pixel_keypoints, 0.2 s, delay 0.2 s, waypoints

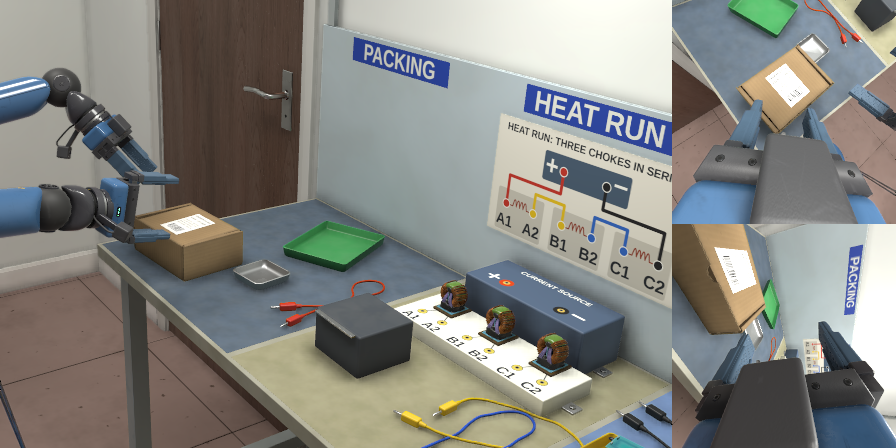R -309 -31 1530, 72 -2 70, 20 -95 -24, 94. L -383 -101 1672, 66 73 19, -14 37 -92, 60. Base. Camera 719, 5 -93 -37

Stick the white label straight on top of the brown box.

R270474501325519500334429501 L255345504288425495308399513 B500499500
